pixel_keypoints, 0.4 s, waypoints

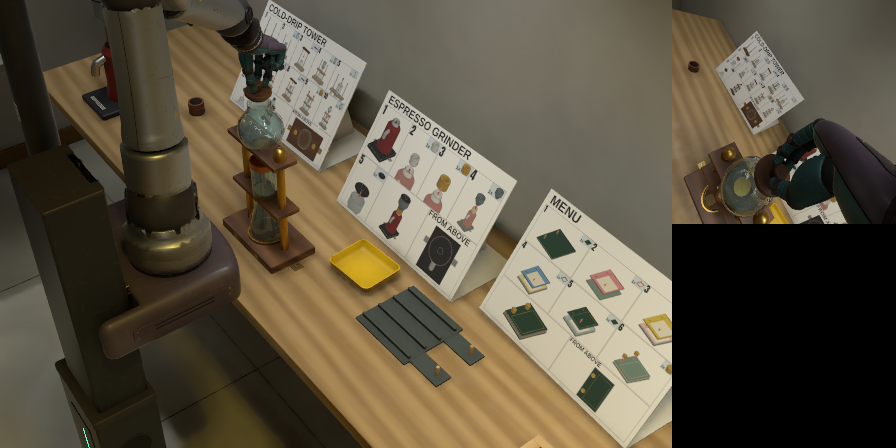R -157 -285 1790, -1 76 65, 40 -59 70, 12, tips 16 30 125, 24 58 125, 6 57 126, -10 43 56, -22 42 51. Base. Camera 1377, 0 -76 -65

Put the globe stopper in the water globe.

R419220506420303508425296503t499515496i498494498m500491496r499500500l501499501 B500500500
